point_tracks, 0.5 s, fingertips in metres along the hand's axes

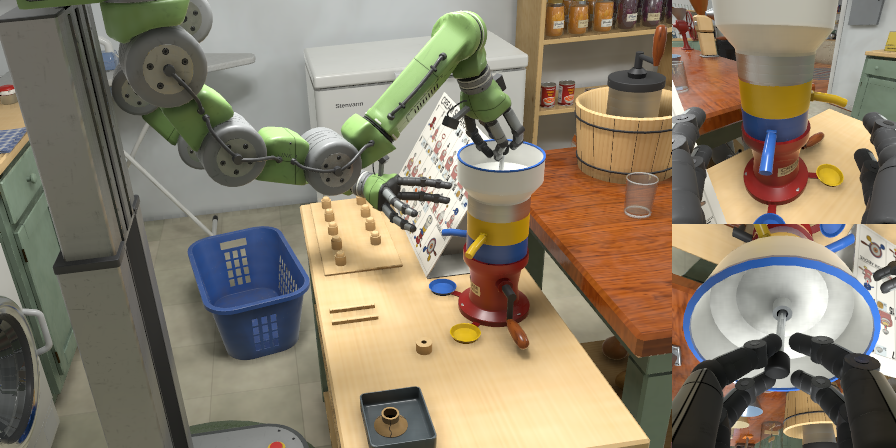R 313 -147 1302, 42 68 60, -53 -35 77, 5, tips 18 -9 147, 18 12 147, -18 13 146, -18 -16 146. L 196 -38 1443, 82 31 -49, -58 41 -71, 126, tips 18 74 146, 18 -74 147, -18 -74 147, -18 74 146. Base. Camera 856, -7 -89 -46
0: (480.8, 96.5, 1.230)
1: (503.7, 147.9, 1.293)
2: (494.3, 144.4, 1.312)
3 thumb: (0.018, -0.009, 0.147)
4 index: (0.018, 0.012, 0.147)
5 middle: (-0.018, 0.013, 0.146)
6 ring: (-0.018, -0.016, 0.146)
10: (379.5, 188.7, 1.502)
11: (410.4, 218.9, 1.392)
12: (443.7, 191.8, 1.495)
13 thumb: (0.018, 0.074, 0.146)
14 index: (0.018, -0.074, 0.147)
15 middle: (-0.018, -0.074, 0.147)
16 ring: (-0.018, 0.074, 0.146)
base: (0.000, 0.000, 0.000)

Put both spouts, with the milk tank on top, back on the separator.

0: (480.2, 96.2, 1.229)
1: (502.3, 147.3, 1.294)
2: (494.8, 144.5, 1.310)
3 thumb: (0.018, -0.006, 0.147)
4 index: (0.018, 0.005, 0.146)
5 middle: (-0.018, 0.005, 0.147)
6 ring: (-0.018, -0.008, 0.146)
10: (378.5, 188.3, 1.502)
11: (409.2, 218.3, 1.392)
12: (442.7, 191.1, 1.495)
13 thumb: (0.018, 0.075, 0.147)
16 ring: (-0.018, 0.073, 0.146)
